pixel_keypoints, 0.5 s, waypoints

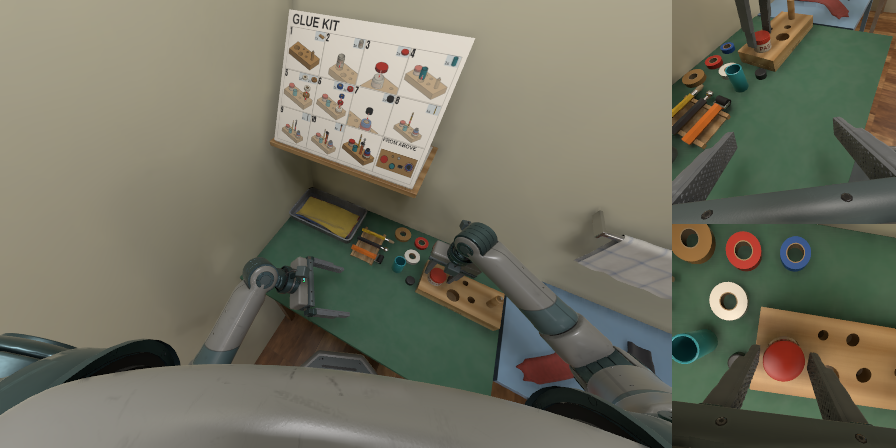R 346 170 770, 5 50 86, 88 39 -28, 63. L 17 203 692, 76 32 57, 10 81 -58, 127. Base. Head 6 54. Camera 800, 0 -58 -81

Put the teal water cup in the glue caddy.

R616551480591563482612577485 L472588500 B500500500
